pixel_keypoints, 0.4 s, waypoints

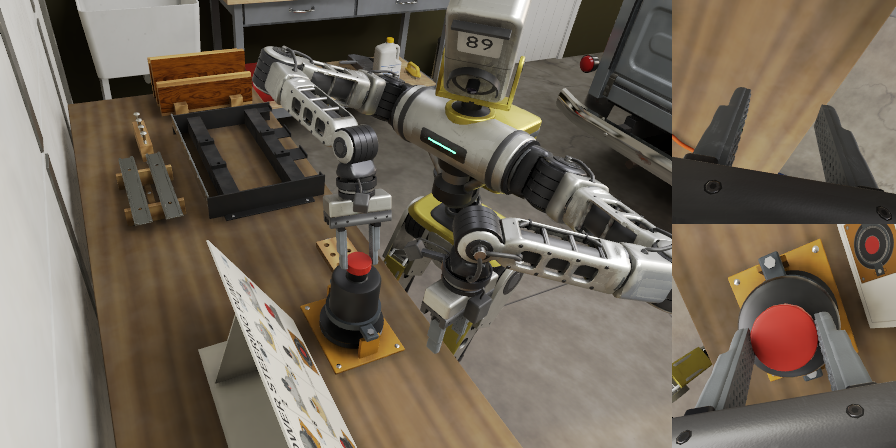R 41 63 945, 4 94 34, -96 13 -25, 46. L 176 176 830, -6 78 63, 77 -36 52, 50. Base. Camera 828, 6 -78 -63

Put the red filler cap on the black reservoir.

R530457502538555489505548512 L625584500 B500500500
